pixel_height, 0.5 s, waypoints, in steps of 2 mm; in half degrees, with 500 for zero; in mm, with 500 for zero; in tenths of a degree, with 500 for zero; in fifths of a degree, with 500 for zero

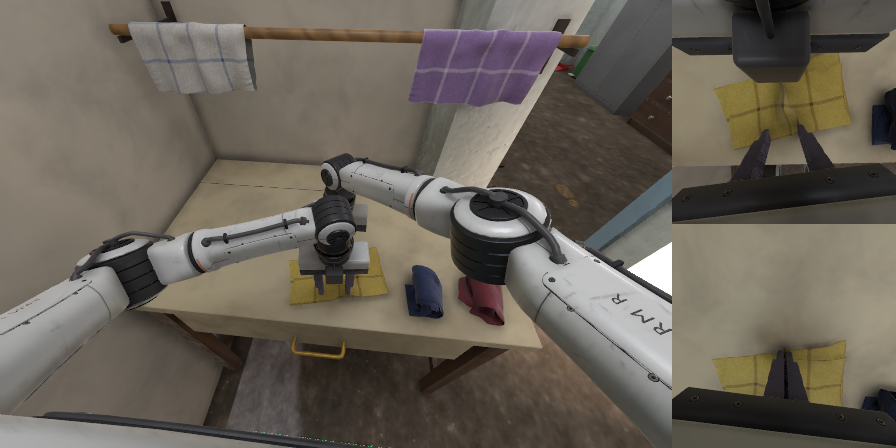R 6 565 387, -1 100 -8, 99 0 -11, 2. L -4 545 278, 0 100 7, 100 0 2, 50. Base. Head 6 49. Camera 1359, 0 75 66, 100 0 0

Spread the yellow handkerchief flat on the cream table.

R337254395499500500498 L336286408498495500502 B500500500
